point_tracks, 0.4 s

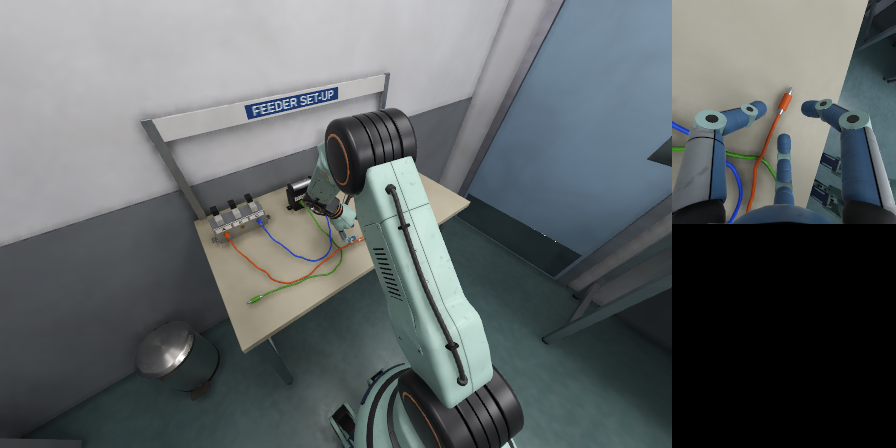R 75 22 839, 50 42 76, 48 59 -65, 46, tips 0 -31 146, 27 15 146, -26 15 147. Base. Camera 682, 0 -70 -71
0: (339.2, 214.6, 0.748)
1: (350.3, 223.6, 0.861)
2: (359.8, 234.4, 0.818)
3: (0.000, -0.031, 0.146)
4: (0.027, 0.015, 0.146)
5: (-0.026, 0.015, 0.147)
base: (0.000, 0.000, 0.000)

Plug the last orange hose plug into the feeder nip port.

0: (340.8, 214.2, 0.766)
1: (352.3, 227.2, 0.871)
2: (359.6, 237.9, 0.823)
4: (0.027, 0.016, 0.146)
5: (-0.026, 0.016, 0.147)
